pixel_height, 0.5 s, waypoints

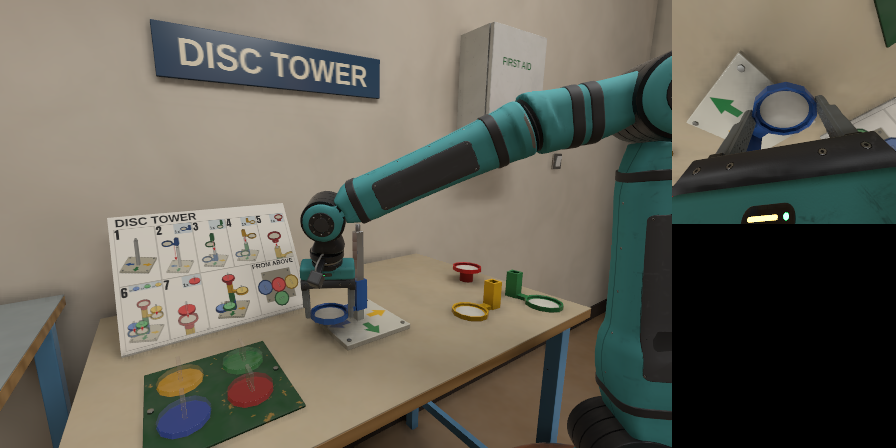R -22 315 659, 0 98 21, -100 0 0, 82. Camera 369, 0 18 98, 100 2 0

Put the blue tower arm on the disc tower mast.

R329321027500500500486
